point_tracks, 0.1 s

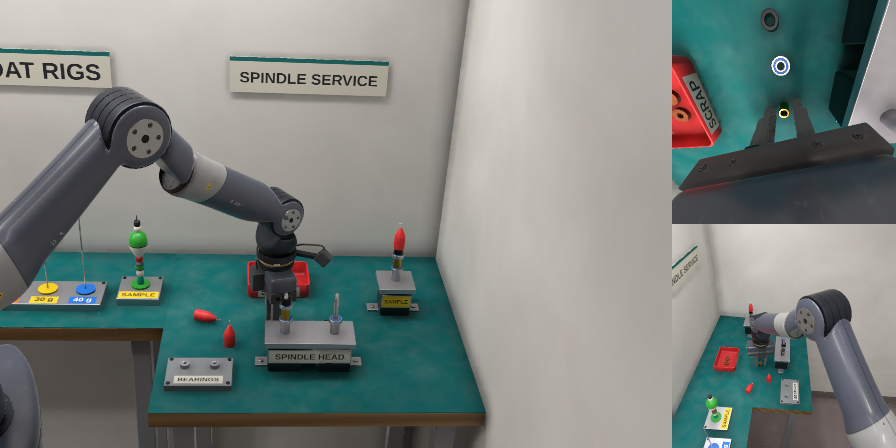R -113 175 1552, -7 88 47, 32 46 -83, 26. Base. Camera 921, 6 -88 -48
0: (274.9, 262.7, 1.496)
1: (269.5, 312.3, 1.571)
2: (276.1, 326.4, 1.533)
base: (0.000, 0.000, 0.000)

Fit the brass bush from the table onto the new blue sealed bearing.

0: (274.9, 264.1, 1.497)
1: (269.5, 313.4, 1.573)
2: (276.1, 327.6, 1.535)
